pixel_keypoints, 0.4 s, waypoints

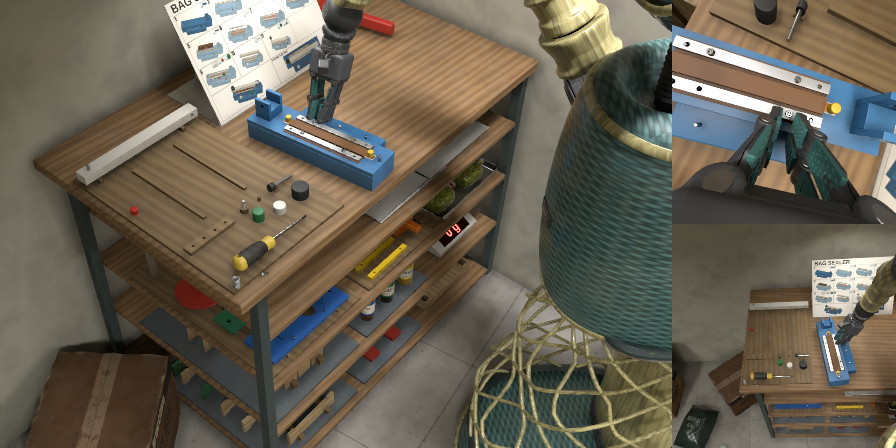R -35 -252 1970, -22 88 43, -83 -40 39, 16. Base. Camera 1276, 0 -71 -70

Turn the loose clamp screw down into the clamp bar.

R494254498489333498478326497
